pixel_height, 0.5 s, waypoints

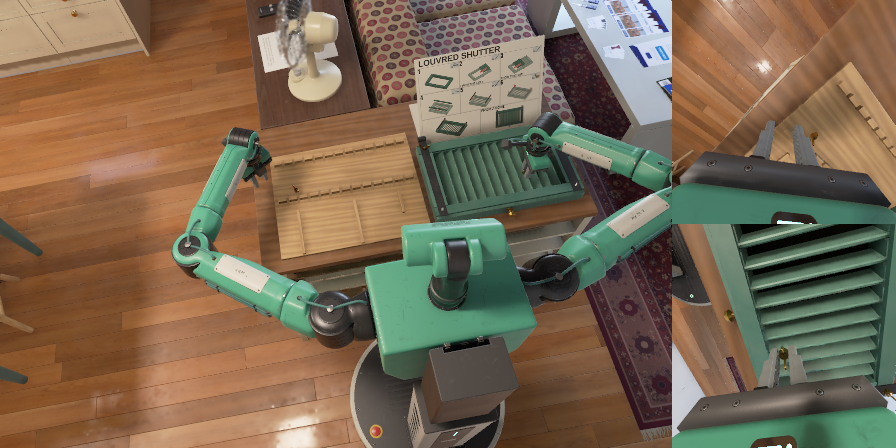R 458 1401 885, -1 100 -1, -14 1 99, 14. L -380 1390 898, 1 100 -1, 72 0 70, 27. Base. Camera 1504, -9 88 46, 100 10 0

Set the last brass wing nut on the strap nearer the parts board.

R573175101500458501486 L288179083500500500500 B500500500
